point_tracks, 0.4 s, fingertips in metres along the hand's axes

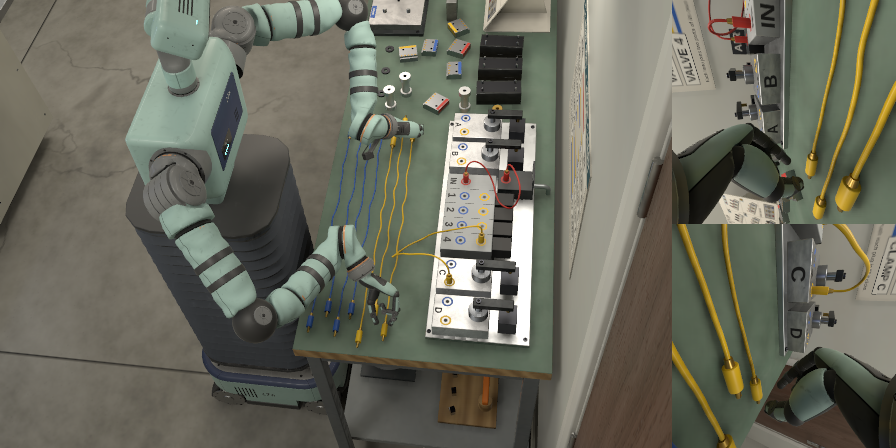R 108 218 1784, -3 98 18, 98 6 -20, 10, tips 13 23 104, 13 55 105, 6 36 62. L 203 -251 2108, 20 -17 96, -98 -6 20, 11, tips 13 -23 104, 13 -56 106, 5 -36 62. Base. Camera 1615, -13 -58 -80
0: (384.7, 267.9, 1.763)
1: (376.1, 319.1, 1.787)
2: (389.3, 320.3, 1.781)
3 thumb: (0.013, 0.023, 0.104)
4 index: (0.013, 0.055, 0.105)
5 middle: (0.006, 0.036, 0.062)
10: (405.6, 131.4, 1.992)
11: (405.2, 128.6, 2.111)
12: (416.7, 129.0, 2.105)
13 thumb: (0.013, -0.023, 0.104)
14 index: (0.013, -0.056, 0.106)
15 middle: (0.005, -0.036, 0.062)
base: (0.000, 0.000, 0.000)

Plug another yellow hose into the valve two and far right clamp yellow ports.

0: (384.8, 267.9, 1.763)
1: (376.0, 319.0, 1.787)
2: (389.4, 320.2, 1.781)
3 thumb: (0.012, 0.023, 0.104)
5 middle: (0.006, 0.037, 0.062)
10: (405.7, 131.7, 1.992)
11: (405.2, 128.9, 2.111)
12: (416.8, 129.3, 2.105)
13 thumb: (0.013, -0.022, 0.104)
14 index: (0.013, -0.056, 0.105)
15 middle: (0.005, -0.036, 0.061)
